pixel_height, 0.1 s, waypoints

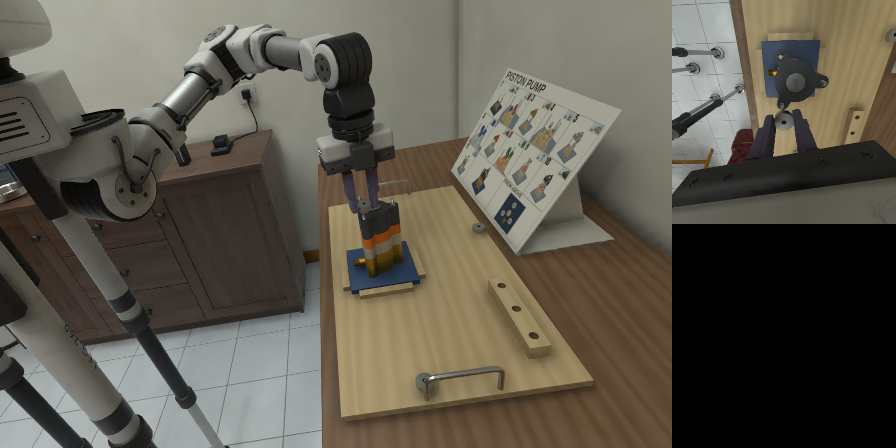R -5 307 562, 0 100 0, 97 0 25, 25. Base. Camera 504, -9 52 85, 99 17 0

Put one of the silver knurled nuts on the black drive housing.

R363201197500501500490 B501500500
